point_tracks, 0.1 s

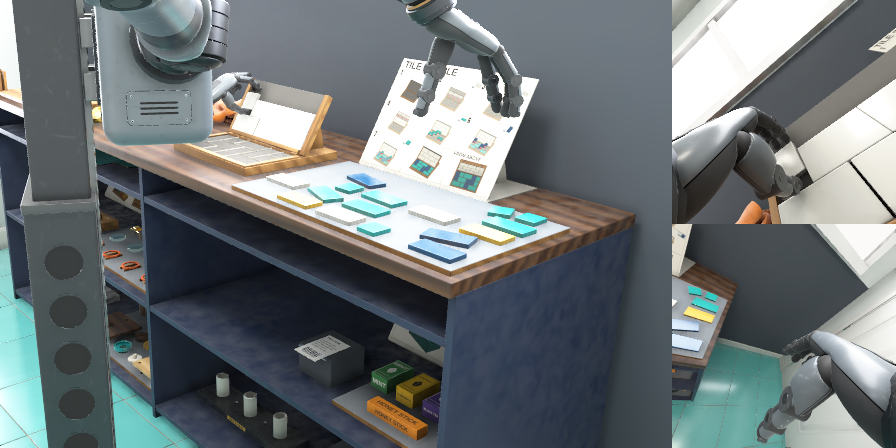R 171 -160 1074, -2 95 32, 96 -7 27, 96, tips 17 -13 122, 29 106 123, 6 107 125, -18 107 121. L -242 -352 2231, 64 31 71, -40 92 -3, 54, tips 16 -11 123, 27 -82 125, 6 -81 125, -14 -43 56. Base. Camera 528, 3 -94 -33
0: (468.3, 13.5, 1.036)
1: (421.6, 106.2, 1.059)
2: (500.3, 103.9, 1.090)
3: (0.017, -0.013, 0.122)
4: (0.029, 0.106, 0.123)
5: (0.006, 0.107, 0.125)
6: (-0.018, 0.107, 0.121)
10: (217.1, 79.3, 2.146)
11: (243.6, 109.8, 2.230)
12: (254.2, 85.8, 2.232)
13: (0.016, -0.011, 0.123)
14: (0.027, -0.082, 0.125)
15: (0.006, -0.081, 0.125)
16: (-0.014, -0.043, 0.056)
base: (0.000, 0.000, 0.000)

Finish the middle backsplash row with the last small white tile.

0: (468.3, 13.6, 1.036)
1: (421.6, 106.2, 1.059)
2: (500.3, 103.9, 1.090)
10: (216.8, 79.3, 2.148)
11: (243.2, 110.0, 2.231)
12: (254.0, 85.6, 2.234)
13: (0.016, -0.009, 0.123)
14: (0.026, -0.082, 0.125)
16: (-0.013, -0.043, 0.056)
